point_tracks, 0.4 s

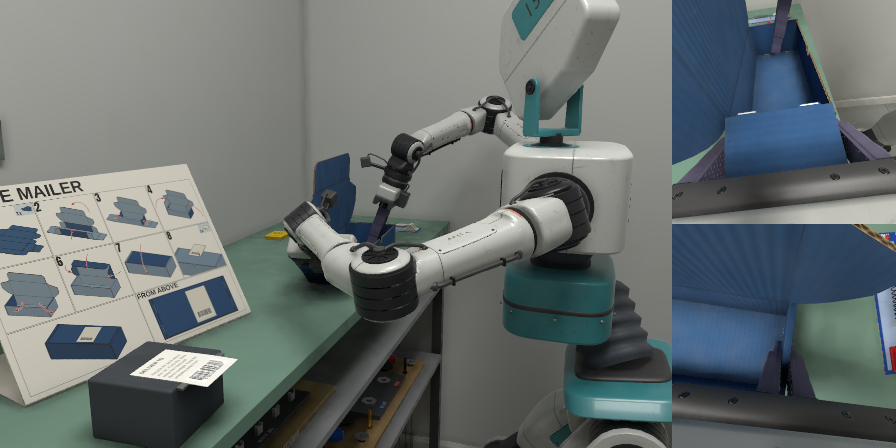R 88 54 1561, -32 90 29, 30 -20 93, 9. L 11 105 1323, 25 41 88, 95 5 -30, 120. Base. Camera 1249, -1 -98 -20
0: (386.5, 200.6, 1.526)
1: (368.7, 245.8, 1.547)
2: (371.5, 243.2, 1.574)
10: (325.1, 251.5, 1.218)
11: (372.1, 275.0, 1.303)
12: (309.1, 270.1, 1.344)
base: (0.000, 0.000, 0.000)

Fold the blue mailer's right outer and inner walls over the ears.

0: (385.8, 200.7, 1.526)
1: (368.0, 247.0, 1.539)
2: (372.6, 242.8, 1.582)
10: (324.6, 251.8, 1.219)
11: (369.4, 274.5, 1.306)
12: (310.9, 270.0, 1.344)
